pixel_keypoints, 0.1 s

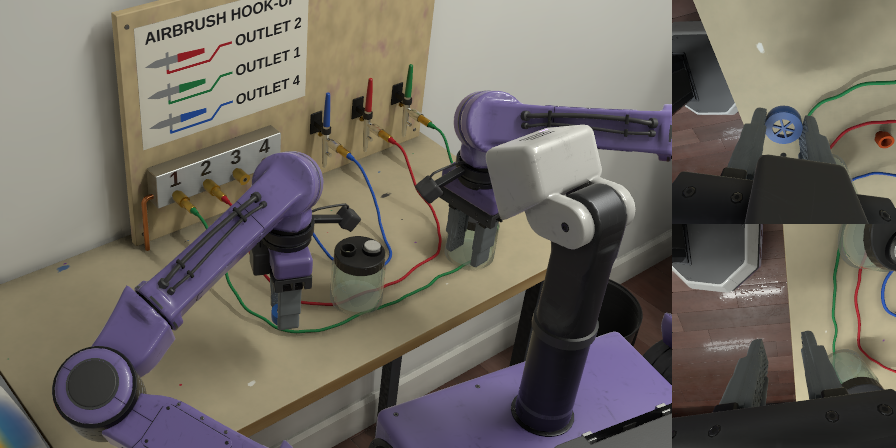R 185 34 1428, -5 79 61, -68 -47 56, 35. L -70 116 1380, -5 79 61, -25 -60 76, 35. Base. Camera 1023, 5 -79 -61

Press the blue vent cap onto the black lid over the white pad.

R690447490693564492658539488 L472467502468567492470580511 B500500500
